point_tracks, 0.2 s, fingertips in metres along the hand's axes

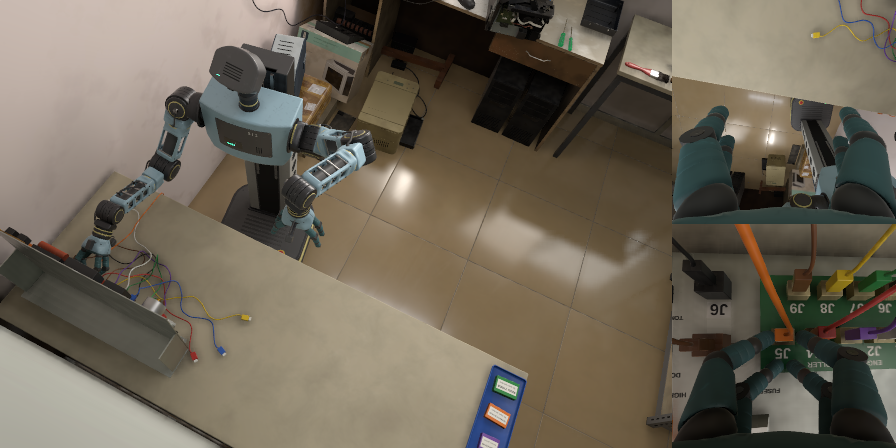R -821 166 1627, -37 93 3, 92 37 -12, 20, tips 19 -17 129, 19 20 131, -19 10 130, -19 -8 131. L -109 22 1411, -8 45 89, -96 -28 5, 112, tips 19 66 131, 19 -66 131, -19 -66 131, -19 66 131. Base. Camera 1730, 8 -46 -89
0: (98.4, 239.6, 1.624)
1: (80.2, 271.1, 1.629)
2: (90.7, 275.8, 1.625)
3 thumb: (0.019, -0.017, 0.129)
4 index: (0.019, 0.020, 0.131)
5 middle: (-0.019, 0.010, 0.130)
6 ring: (-0.019, -0.008, 0.131)
10: (297.5, 210.7, 1.304)
11: (274.8, 224.2, 1.414)
12: (318.8, 237.3, 1.407)
13 thumb: (0.019, 0.066, 0.131)
14 index: (0.019, -0.066, 0.131)
15 middle: (-0.019, -0.066, 0.131)
16 ring: (-0.019, 0.066, 0.131)
base: (0.000, 0.000, 0.000)

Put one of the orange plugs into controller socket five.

0: (100.0, 237.2, 1.627)
1: (82.1, 268.9, 1.632)
2: (92.0, 273.2, 1.628)
4 index: (0.019, 0.017, 0.131)
5 middle: (-0.019, 0.011, 0.130)
6 ring: (-0.019, -0.009, 0.131)
10: (297.5, 210.7, 1.304)
11: (274.8, 224.3, 1.414)
12: (318.9, 237.4, 1.407)
